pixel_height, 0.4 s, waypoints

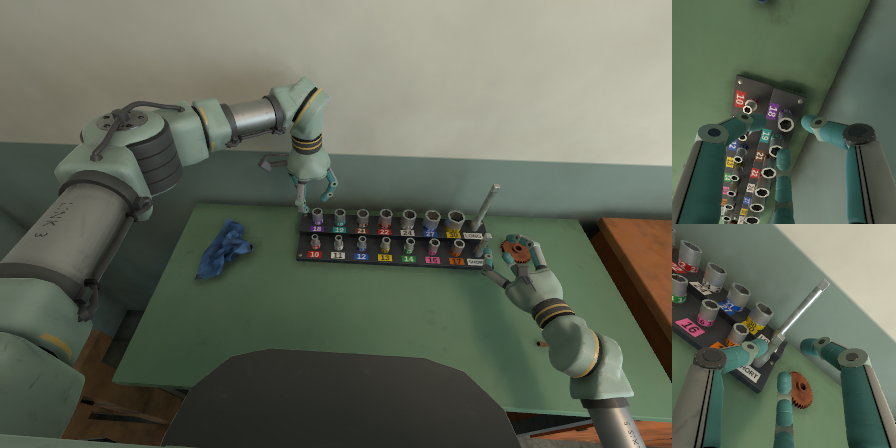R 363 551 374, -11 21 97, 98 -12 14, 44, tips 0 -30 146, 26 15 147, -26 15 146. L -63 522 506, -3 100 0, -69 -2 73, 47, tips 0 31 146, 27 -15 146, -27 -16 147. Base. Camera 646, 0 77 63, 100 0 0

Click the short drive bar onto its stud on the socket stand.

R523248156501500500501t500500500i499500500m500501500 L274199155501500499501t500500500i501500500m500500500 B500500500
